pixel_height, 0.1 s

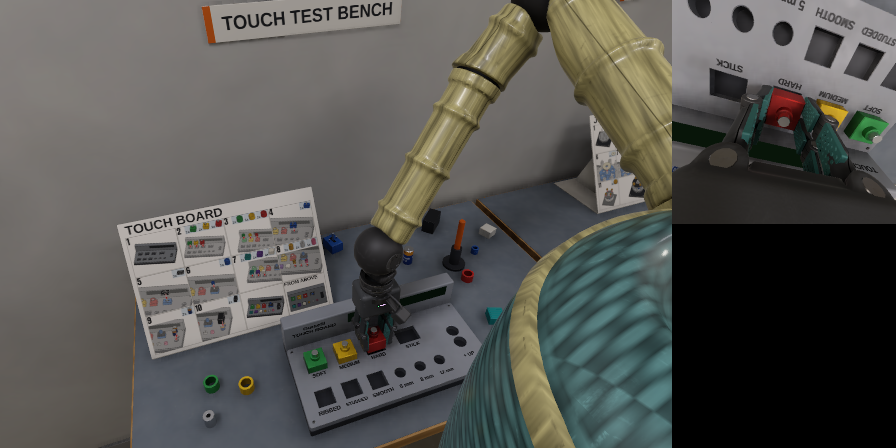R 69 728 571, 0 100 1, -94 1 -33, 39. Base. Camera 799, -1 61 79, 100 1 0

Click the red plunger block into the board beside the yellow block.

R373335064500501500491 B500500500
